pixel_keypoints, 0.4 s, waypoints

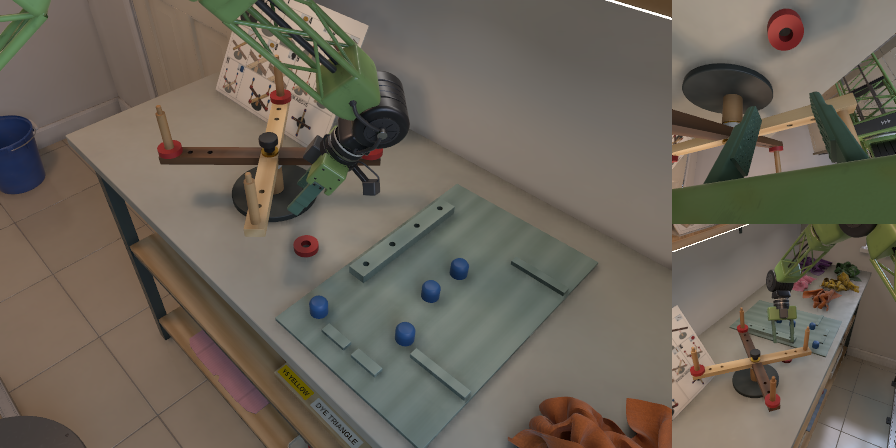R -67 -49 1013, -55 51 66, -21 68 -70, 59. Base. Camera 773, -2 -72 -69

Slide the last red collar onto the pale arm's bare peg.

R501452542467490531463534531 B500500500
